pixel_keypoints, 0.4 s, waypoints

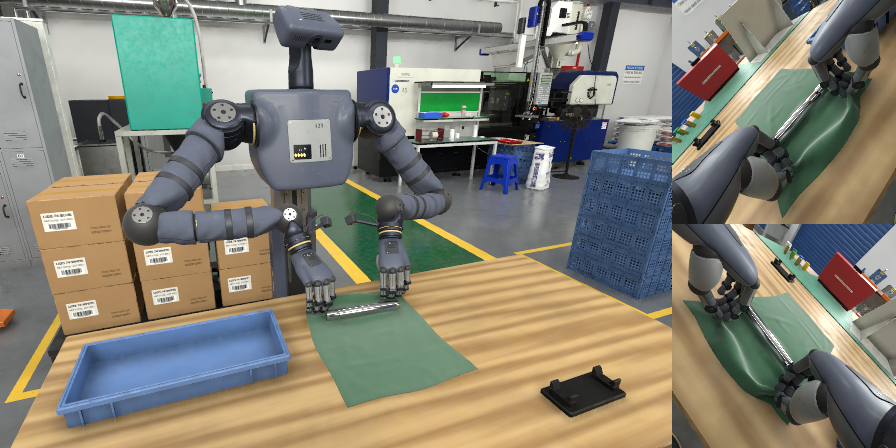R -34 194 899, 2 95 32, 63 24 -74, 0, tips 16 42 122, 21 55 124, 4 55 124, -12 53 122, -28 55 109. L 125 175 951, 0 95 31, 1 -31 95, 0, tips 17 -44 121, 21 -57 124, 4 -53 123, -12 -53 122, -28 -55 109. Base. Camera 1310, 0 -95 -33

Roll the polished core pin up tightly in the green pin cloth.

R484550494482617493487622493t502515494i499491497m500497499r500499500l500499500 L551535492548597499549604491t501488495i499510496m500502499r500501500l500500500 B500500500
